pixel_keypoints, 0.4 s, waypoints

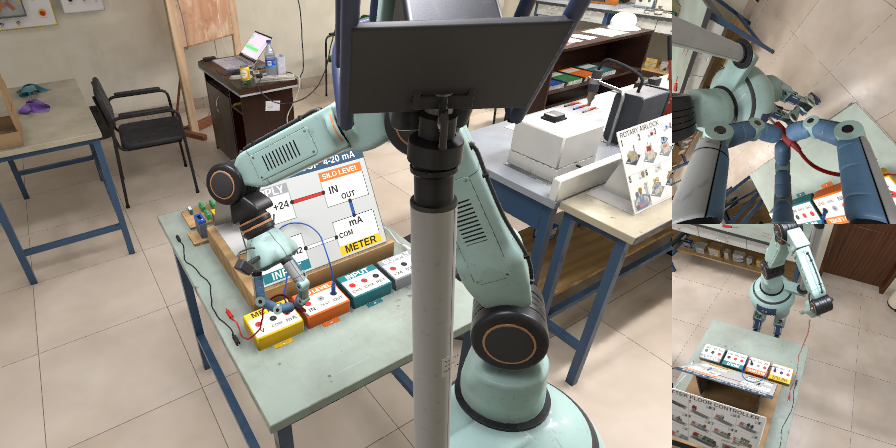R -68 150 845, 43 90 9, -56 19 81, 9, tips 0 -11 131, 12 5 132, -12 5 132. Base. Camera 907, -2 -84 -54

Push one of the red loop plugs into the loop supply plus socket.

R454473455490562462484565453t500500499i493499495m507499495 B500500500
